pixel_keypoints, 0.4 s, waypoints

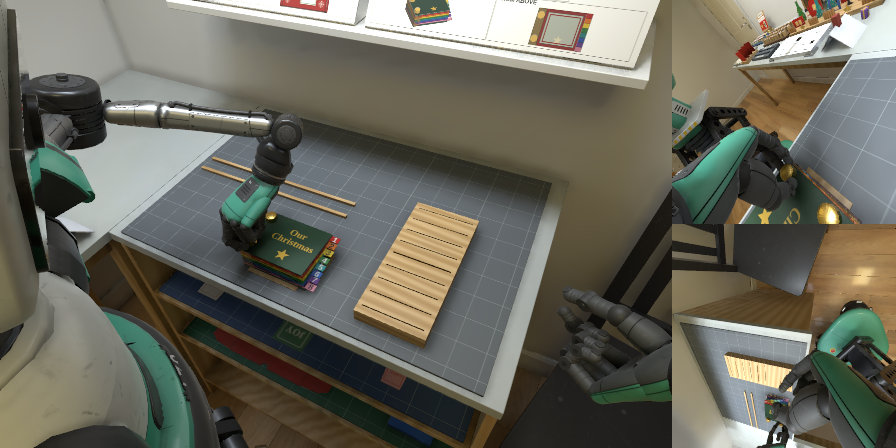R 263 93 492, -42 -53 74, 14 77 63, 6, tips 15 32 124, 15 63 126, 7 44 74, -10 40 66, -21 39 60. L -161 25 827, 5 71 71, 80 -45 39, 15, tips 16 -32 124, 24 -62 125, 6 -63 125, -10 -41 57, -21 -40 52. Base. Camera 667, -6 -70 -71

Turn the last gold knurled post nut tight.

R839753501736609497730636503t500500500i500500500m500500500r500500500l500500500 L400445499423510502404527497t500503500i500497500m500497500r500501502l500500502 B500500500
